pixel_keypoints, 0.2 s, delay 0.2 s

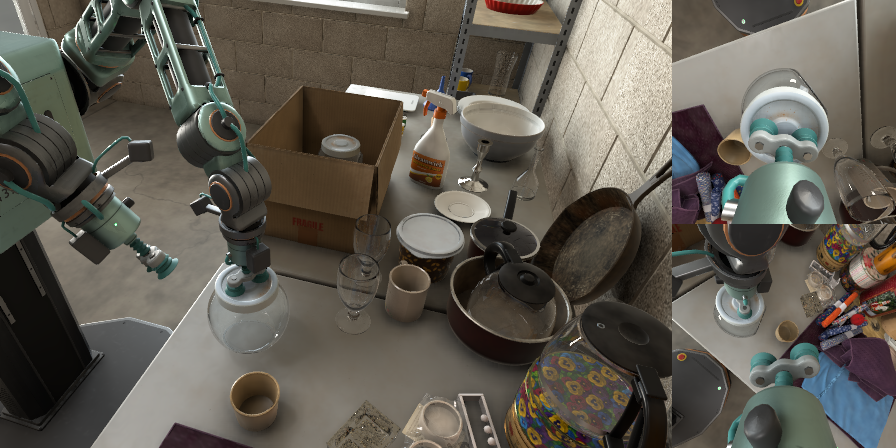R -224 54 560, 54 67 51, 62 9 -78, 40. L -148 98 728, -7 79 60, 72 -38 58, 0. Camera 1411, 6 -79 -61

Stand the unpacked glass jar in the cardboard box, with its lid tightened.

R256427565331501567342513571 L402405400414503411402511411
